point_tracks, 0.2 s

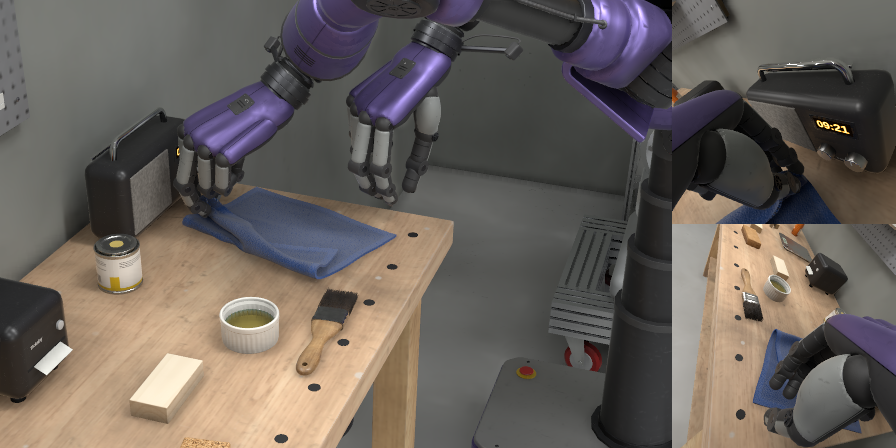R 108 -69 1909, -1 88 47, -79 29 -54, 29, tips 26 54 218, 42 110 219, 11 110 220, -17 71 115, -38 68 104. L -237 -46 1948, -23 82 53, 81 -14 57, 0, tips 26 -69 218, 43 -88 220, 8 -88 219, -18 -75 98, -39 -73 89. Camera 940, 0 -88 -48
0: (398.8, 120.3, 1.852)
1: (407.1, 179.9, 1.922)
2: (385.7, 187.4, 1.895)
3: (0.026, 0.054, 0.218)
4: (0.042, 0.110, 0.219)
5: (0.011, 0.110, 0.220)
6: (-0.017, 0.071, 0.115)
7: (-0.038, 0.068, 0.104)
10: (214.0, 140.0, 1.885)
11: (207.5, 196.8, 1.954)
12: (197.7, 198.3, 1.942)
13: (0.026, -0.069, 0.218)
14: (0.043, -0.088, 0.220)
15: (0.008, -0.088, 0.219)
16: (-0.018, -0.075, 0.098)
17: (-0.039, -0.073, 0.089)

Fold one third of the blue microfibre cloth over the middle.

0: (398.7, 120.2, 1.852)
1: (407.1, 179.8, 1.922)
2: (385.6, 187.4, 1.895)
7: (-0.037, 0.069, 0.104)
10: (220.5, 137.7, 1.894)
11: (213.7, 194.3, 1.963)
12: (204.0, 195.7, 1.951)
13: (0.032, -0.115, 0.198)
14: (0.035, -0.066, 0.209)
15: (0.009, -0.067, 0.207)
17: (-0.038, -0.073, 0.089)
